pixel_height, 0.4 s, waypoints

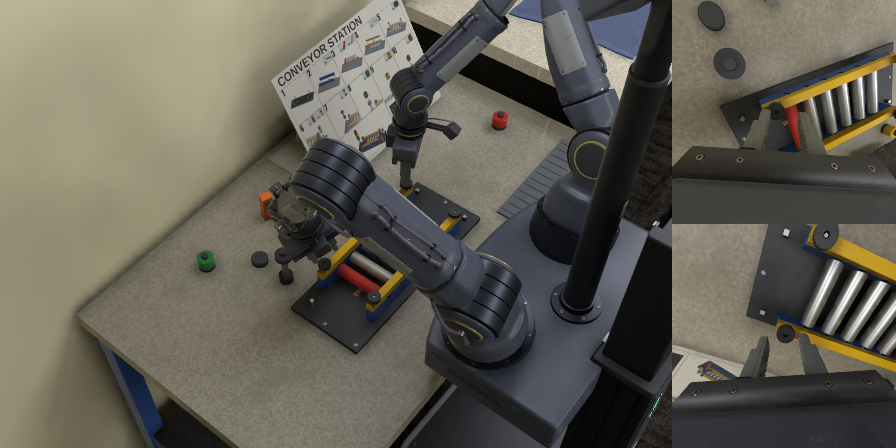R 107 1325 1230, 0 100 1, -25 1 -97, 37. L -68 1318 1018, 18 94 29, 85 -30 44, 34. Base. Camera 1447, -3 77 64, 100 3 0

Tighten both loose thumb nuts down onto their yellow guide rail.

R406173118500499501500 L322249132483435485500 B500500500
